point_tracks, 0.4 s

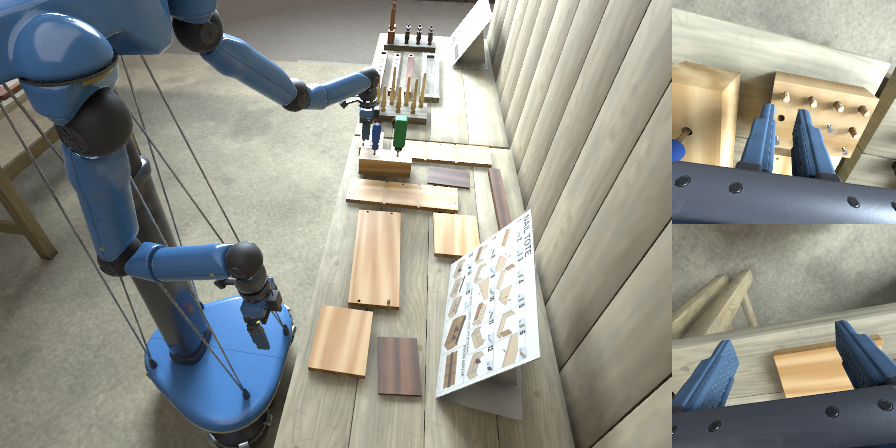R -155 237 1013, 12 74 66, 17 -68 72, 94. L 114 -341 1650, 1 72 69, 13 -69 72, 20. Base. Camera 993, -1 -72 -69
0: (255.9, 291.8, 0.934)
1: (261.4, 345.6, 0.973)
2: (275.1, 304.4, 1.054)
10: (366.4, 104.6, 1.567)
11: (365.5, 130.5, 1.664)
12: (364.7, 136.2, 1.636)
base: (0.000, 0.000, 0.000)

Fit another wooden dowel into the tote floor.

0: (255.9, 291.9, 0.934)
1: (261.4, 345.7, 0.973)
2: (275.1, 304.5, 1.054)
10: (366.2, 104.9, 1.568)
11: (365.2, 130.8, 1.665)
12: (364.4, 136.5, 1.636)
